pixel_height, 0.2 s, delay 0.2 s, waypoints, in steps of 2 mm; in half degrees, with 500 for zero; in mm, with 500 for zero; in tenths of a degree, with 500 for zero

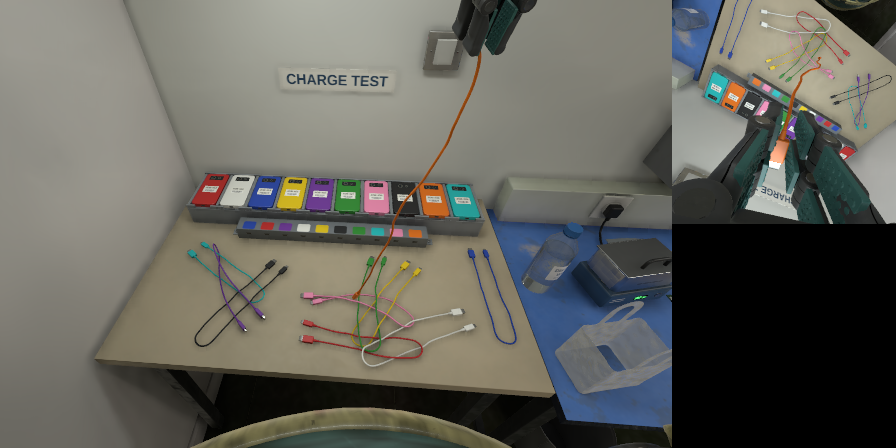R 155 94 392, -5 97 25, -98 0 -20, 14. Base. Camera 1495, 0 70 71, 100 0 0

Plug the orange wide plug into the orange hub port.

R570033700494504498486 B501500500
